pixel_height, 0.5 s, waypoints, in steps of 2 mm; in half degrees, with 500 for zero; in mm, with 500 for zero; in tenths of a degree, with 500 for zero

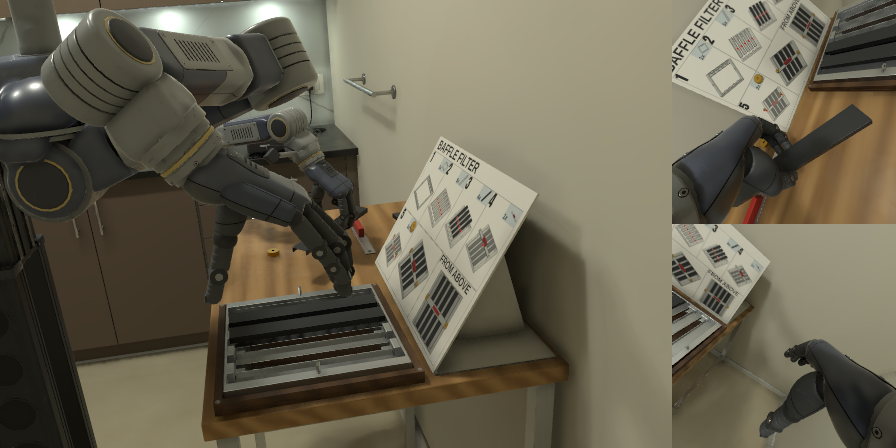R -73 233 491, 0 100 0, 99 0 17, 96, tips 15 -12 123, 21 106 124, 4 106 125, -13 107 122, -28 104 102. L -37 425 1171, -4 100 7, -86 -7 51, 29, tips 15 -23 124, 24 -68 125, 6 -68 125, -10 -43 56, -22 -42 51. Base. Camera 1370, -2 34 94, 100 7 0

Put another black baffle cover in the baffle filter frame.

R276283568t500500500 L315260472503554505486t501484497i499507498m500507498r500500500l500500500 B500500500
